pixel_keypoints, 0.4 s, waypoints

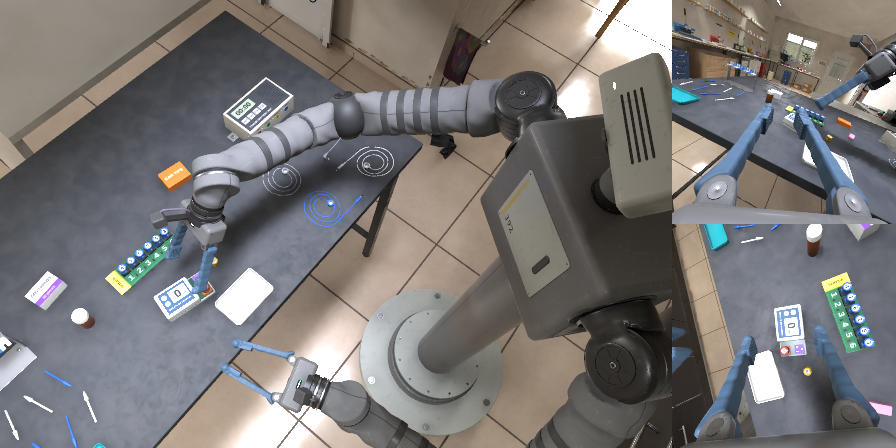R -317 97 1104, -38 74 56, -66 -64 40, 90. L -202 265 1037, -93 -37 8, 37 -88 29, 33. Camera 1981, 7 -44 -90

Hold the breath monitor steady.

R356539508354619519327562509 L445659537391631543387669542
